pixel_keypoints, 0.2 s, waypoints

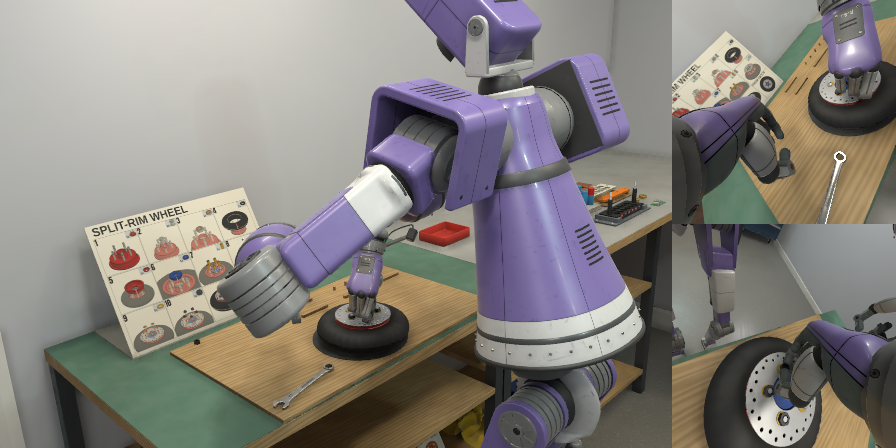R 69 199 1457, -1 90 44, -27 42 -87, 1, tips 17 35 104, 18 58 108, 6 43 71, -10 40 63. L -83 185 1341, 5 95 31, 24 29 -93, 9, tips 17 -30 106, 18 -64 108, 6 -43 74, -10 -40 66. Base. Camera 709, -5 -95 -31

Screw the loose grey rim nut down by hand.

R533564500533636497529640503t502507498i502491496m500500498r500500498 L452555500458646498455635502t500500500i501500500m500500500r500500500 B500500500
